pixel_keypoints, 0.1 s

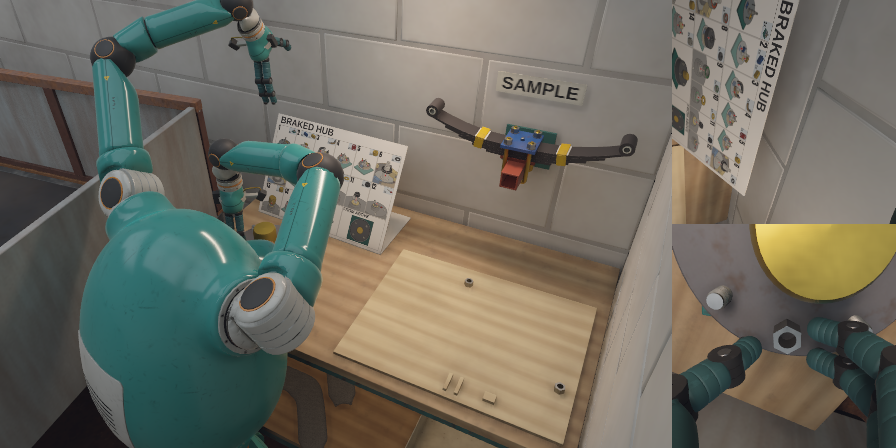R -245 25 1439, 5 79 61, 7 60 -79, 30, tips 0 -24 145, 12 23 147, -12 23 147. L -147 -388 1460, 32 44 84, 24 -90 38, 126, tips 0 86 138, 12 -85 140, -12 -86 139. Base. Camera 1010, -4 -79 -61

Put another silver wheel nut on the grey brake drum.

R397460504405507506404528502t500500500i500500500m500499500 L423226500t500500500i500501501m500500500
